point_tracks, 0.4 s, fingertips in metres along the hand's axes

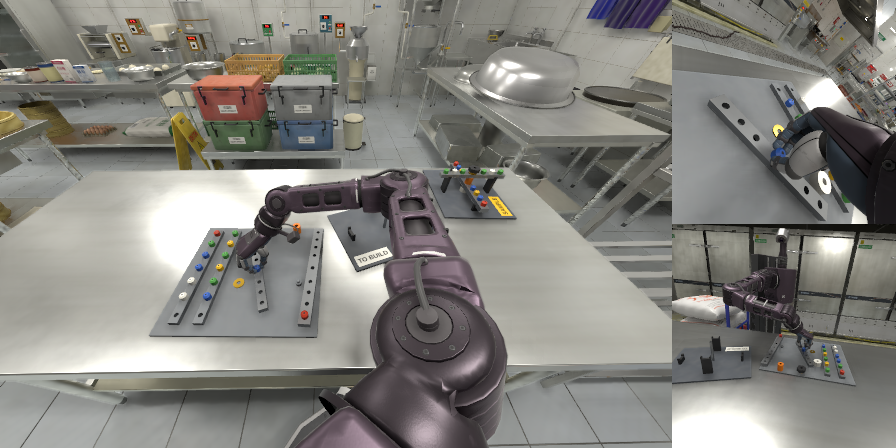R -207 112 591, -4 73 68, -88 30 -37, 9, tips 13 28 104, 20 48 105, 5 51 105, -8 34 52, -17 33 47. Base. Head -52 44. Camera 531, 0 -72 -70
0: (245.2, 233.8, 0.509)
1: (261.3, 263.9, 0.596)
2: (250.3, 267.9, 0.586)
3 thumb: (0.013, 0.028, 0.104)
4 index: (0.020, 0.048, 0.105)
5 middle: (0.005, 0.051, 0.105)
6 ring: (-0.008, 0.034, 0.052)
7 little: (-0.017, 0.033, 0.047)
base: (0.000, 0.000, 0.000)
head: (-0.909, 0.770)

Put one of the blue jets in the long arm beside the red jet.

0: (256.7, 236.9, 0.481)
1: (270.2, 268.6, 0.566)
2: (262.3, 271.7, 0.559)
3 thumb: (0.015, 0.044, 0.098)
4 index: (0.018, 0.041, 0.102)
5 middle: (0.005, 0.043, 0.101)
6 ring: (-0.008, 0.034, 0.049)
7 little: (-0.018, 0.034, 0.044)
base: (0.000, 0.000, 0.001)
